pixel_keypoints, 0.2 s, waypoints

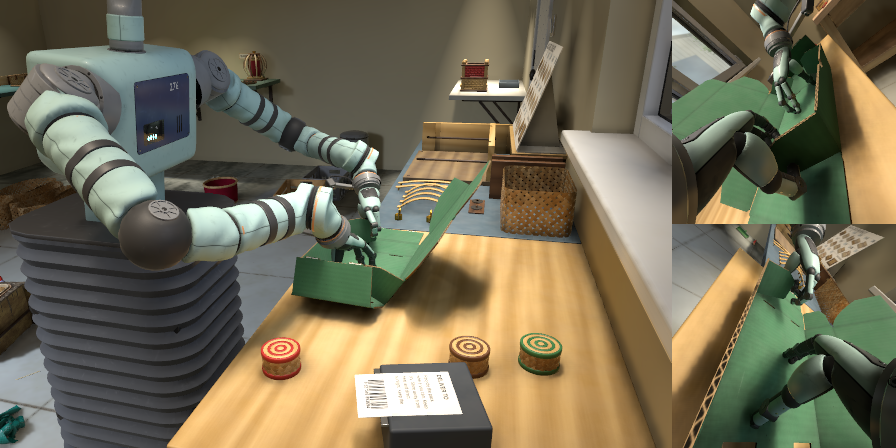R 29 104 1045, 5 93 37, 71 -29 64, 80, tips 13 -8 104, 18 85 106, 4 84 105. L 76 32 1183, 7 99 8, -20 -7 98, 22, tips 14 -15 90, 14 -62 91, 5 -36 62. Base. Camera 1279, -2 -94 -35

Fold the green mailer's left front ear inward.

R512501505497599505530574502t501505502i500501500m502506501 L533442481530524484533528477t499502501i500498500m500500501 B500500500
